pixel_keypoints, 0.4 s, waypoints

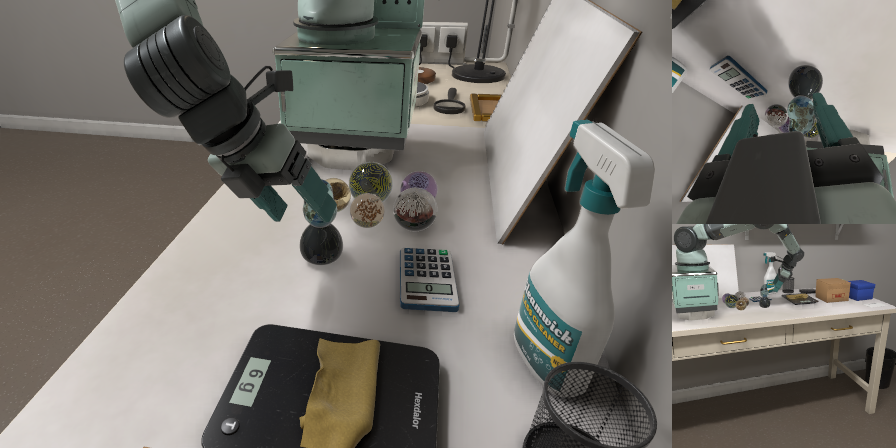R -46 -20 591, 47 57 67, -82 -1 58, 71. Camera 425, -2 -84 -54

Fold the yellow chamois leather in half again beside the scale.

R391444385479556379433567359
